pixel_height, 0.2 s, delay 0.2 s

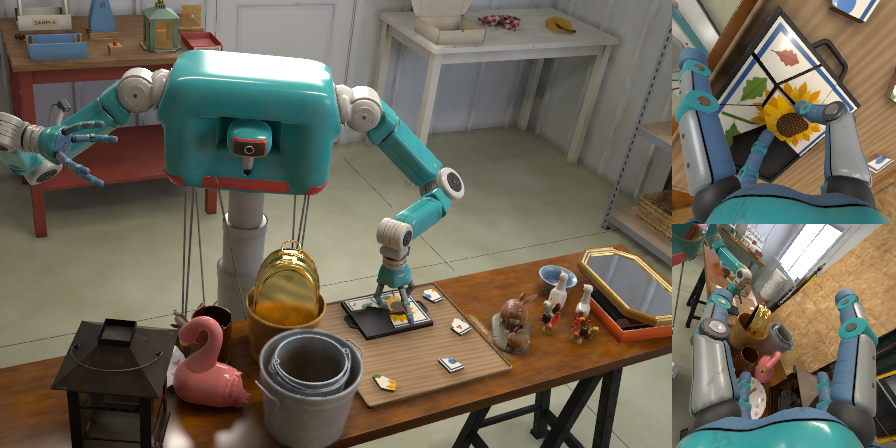R -424 776 1486, 99 7 -15, -16 5 -99, 126, tips 0 -73 123, 72 0 123, 0 72 123, -72 0 123. L 282 1172 1589, 15 99 5, 91 -16 38, 37, tips 0 24 123, 90 0 113, 0 -26 123, -90 0 113. Base. Camera 1215, 6 51 86, 99 -11 0

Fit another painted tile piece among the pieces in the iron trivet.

R098153439 L393303039499499502485t500497499i500500500m500504499r500500500 B500500500
